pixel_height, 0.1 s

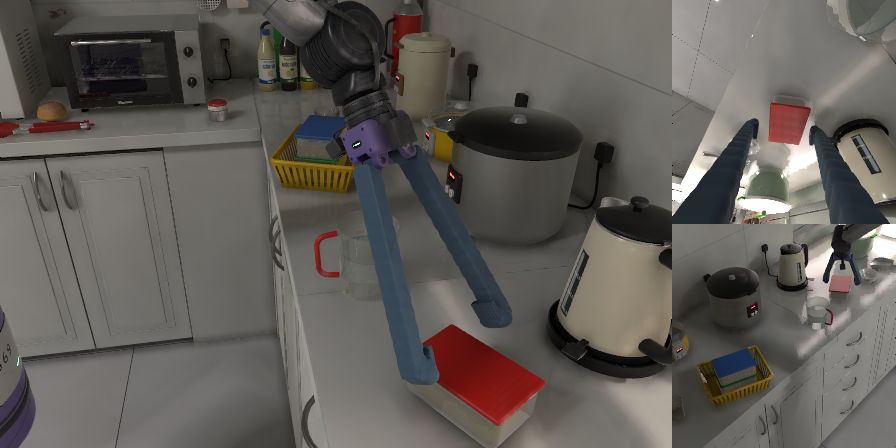R 163 492 566, 38 83 -41, 74 0 67, 134. Camera 595, 0 49 87, 100 0 0

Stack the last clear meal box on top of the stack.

R457342095500500500500
